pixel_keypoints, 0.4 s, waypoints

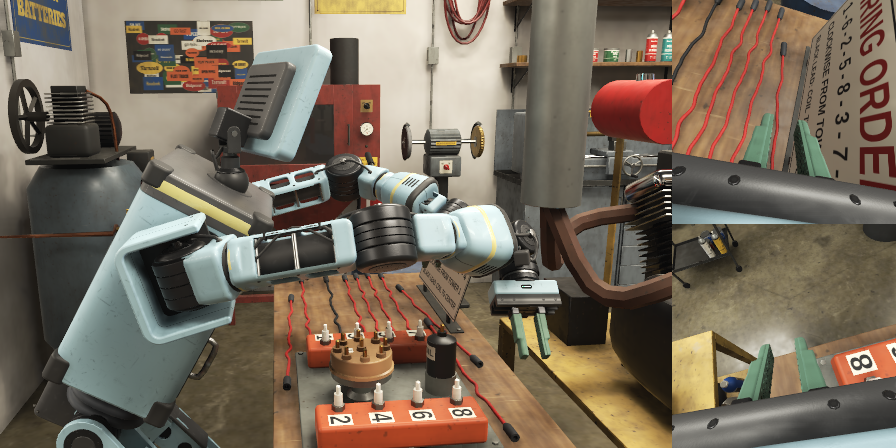R 330 211 1014, 1 84 -54, -100 0 -2, 25. L 247 99 1573, -9 54 84, 99 -4 13, 25. Base. Camera 1407, -1 -98 -22

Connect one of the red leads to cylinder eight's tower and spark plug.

R654663589676755595651755595 L609599463606631465589632465 B500500500
